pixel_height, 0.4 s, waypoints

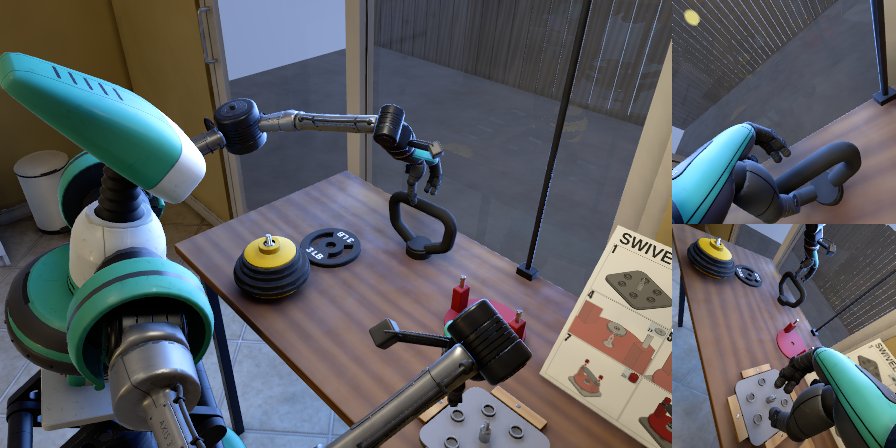R 140 583 473, 0 100 1, 19 -1 98, 24, tips 15 27 124, 23 66 125, 6 67 125, -10 40 66, -21 39 59. L 176 638 1046, 0 100 0, -71 0 -71, 45, tips 15 -17 124, 24 -78 125, 6 -78 125, -10 -40 66, -21 -39 59. Base. Camera 803, -1 56 83, 100 3 0

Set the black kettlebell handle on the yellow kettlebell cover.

R453384220500500500499t500500500i500500500m500499500r500500499l500500500 L420204134500500500504t500503500i500498500m500498500r500500501l500500500 B500500500
